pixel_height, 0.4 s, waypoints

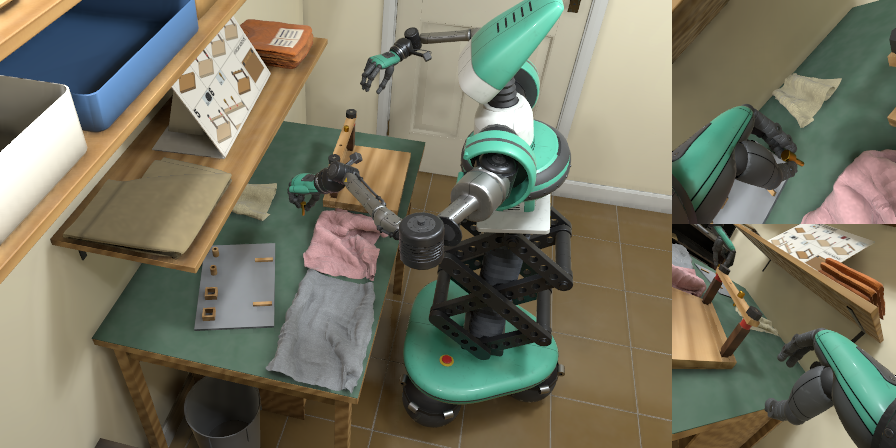R 130 1123 1911, -40 86 -32, -68 -51 -54, 52, tips 15 13 124, 24 81 125, 6 81 125, -10 40 66, -22 39 60. L -85 1149 1340, -16 98 10, 83 18 -53, 8, tips 14 -32 125, 24 -55 126, 6 -55 125, -10 -42 58, -20 -39 53. Base. Camera 1286, 0 67 74, 100 0 0

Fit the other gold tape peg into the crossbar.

R372088163500500500501t500500500i500501500m500501500r500500500l500500500 L327151229500512500492t501493498i498506498m501501499r500500500l500499500 B500500500
